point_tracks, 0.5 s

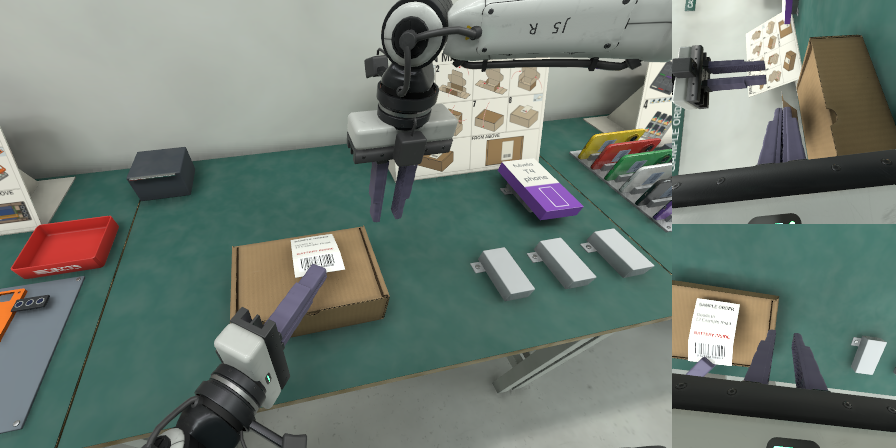R 82 -22 493, 0 67 74, 98 -15 13, 25. L -30 78 448, 44 -59 68, 3 77 64, 0. Base. Camera 519, 0 -67 -74
0: (396.3, 146.5, 0.404)
1: (371.9, 211.7, 0.490)
2: (398.4, 207.7, 0.496)
10: (266.6, 344.5, 0.367)
11: (315.4, 279.6, 0.455)
12: (314.5, 270.6, 0.442)
base: (0.000, 0.000, 0.000)

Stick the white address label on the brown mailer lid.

0: (338.8, 158.7, 0.411)
1: (324.6, 220.9, 0.496)
2: (351.4, 216.9, 0.503)
10: (268.5, 356.2, 0.384)
11: (315.1, 291.5, 0.472)
12: (314.3, 283.4, 0.459)
base: (0.000, 0.000, -0.001)
